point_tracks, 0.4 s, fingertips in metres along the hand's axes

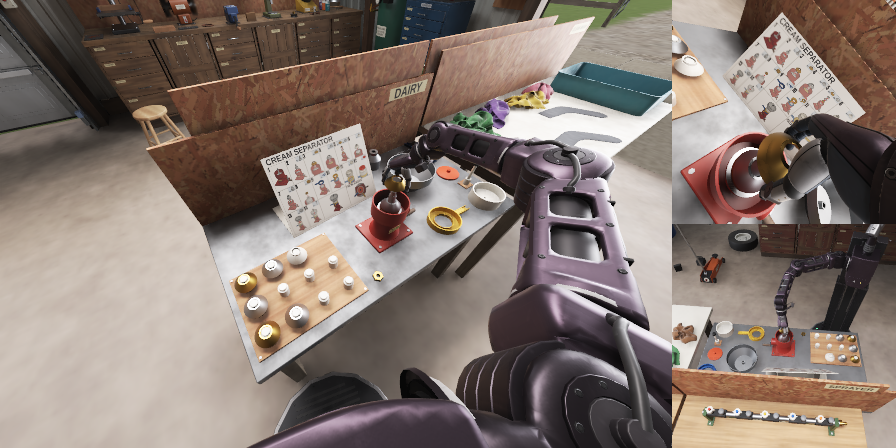R 188 -121 699, 7 69 72, -74 -45 50, 57, tips 13 4 105, 20 77 105, 5 71 105, -8 36 47, -18 35 43. Base. Head -18 50. Camera 679, 0 -64 -77
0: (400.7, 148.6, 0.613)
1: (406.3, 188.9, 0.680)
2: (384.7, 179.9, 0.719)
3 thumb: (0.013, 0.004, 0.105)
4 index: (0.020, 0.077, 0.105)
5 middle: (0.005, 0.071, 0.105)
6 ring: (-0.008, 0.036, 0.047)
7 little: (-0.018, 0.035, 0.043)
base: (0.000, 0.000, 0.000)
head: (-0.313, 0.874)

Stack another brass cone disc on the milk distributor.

0: (397.4, 161.8, 0.644)
1: (401.1, 198.1, 0.715)
2: (384.4, 190.8, 0.746)
3 thumb: (0.014, 0.015, 0.105)
4 index: (0.019, 0.069, 0.106)
5 middle: (0.005, 0.070, 0.105)
